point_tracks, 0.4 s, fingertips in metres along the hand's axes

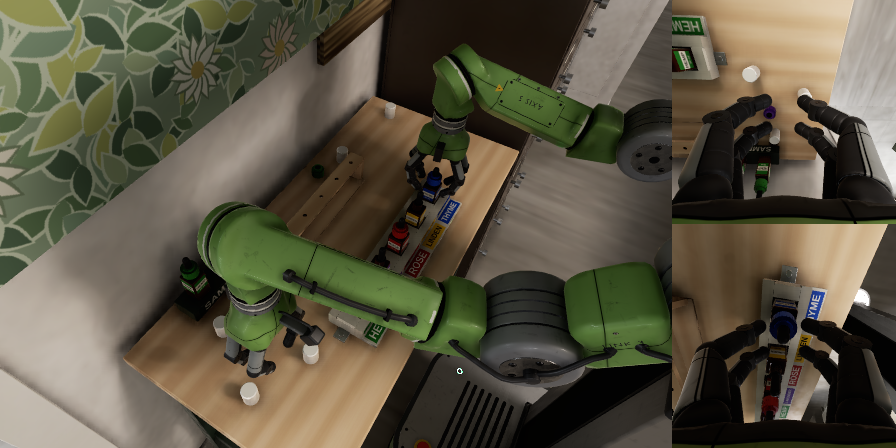R 200 -87 935, -1 62 78, 93 29 -22, 38, tips 18 -27 147, 18 27 146, -18 27 146, -18 -26 146. L -97 177 655, -2 62 78, -53 66 -54, 28, tips 18 22 147, 18 -22 147, -18 -22 147, -18 22 147. Base. Camera 763, 2 -62 -78
0: (443.7, 136.1, 0.842)
1: (418.3, 177.2, 0.942)
2: (445.8, 184.9, 0.929)
3 thumb: (0.018, -0.027, 0.147)
4 index: (0.018, 0.027, 0.146)
5 middle: (-0.018, 0.027, 0.146)
6 ring: (-0.018, -0.026, 0.146)
10: (258.5, 305.3, 0.561)
11: (257.8, 358.6, 0.642)
12: (277.7, 332.2, 0.668)
13 thumb: (0.018, 0.022, 0.147)
14 index: (0.018, -0.022, 0.147)
15 middle: (-0.018, -0.022, 0.147)
16 ring: (-0.018, 0.022, 0.147)
base: (0.000, 0.000, 0.000)

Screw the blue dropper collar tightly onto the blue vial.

0: (451.8, 135.9, 0.844)
1: (428.4, 186.2, 0.927)
2: (450.0, 175.7, 0.947)
3 thumb: (0.018, -0.027, 0.146)
5 middle: (-0.018, 0.027, 0.147)
10: (258.3, 305.4, 0.561)
11: (257.6, 358.6, 0.642)
12: (277.5, 332.3, 0.668)
16 ring: (-0.018, 0.021, 0.147)
